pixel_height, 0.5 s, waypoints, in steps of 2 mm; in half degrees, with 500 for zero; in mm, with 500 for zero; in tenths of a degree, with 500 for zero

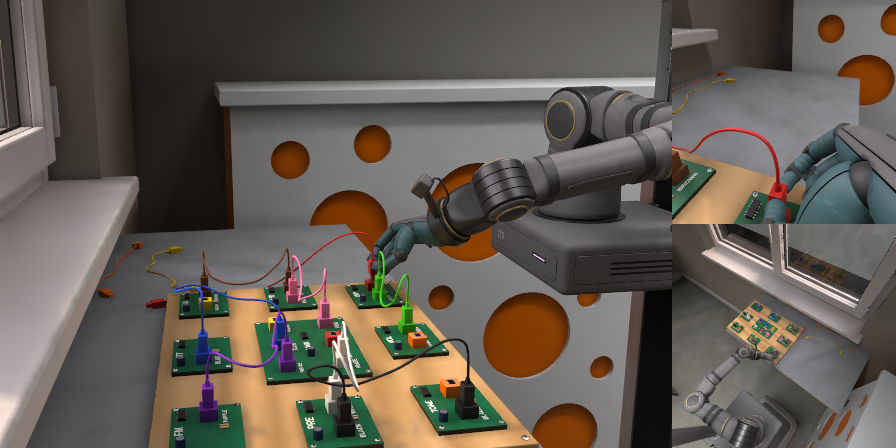R 46 284 979, -69 72 -11, -17 -1 99, 3, tips 15 28 90, 15 49 92, 5 38 53. Base. Camera 1133, 0 22 98, 100 1 0

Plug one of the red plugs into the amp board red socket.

R370272423500500500497t501507497i501494497m500499500 B500500500
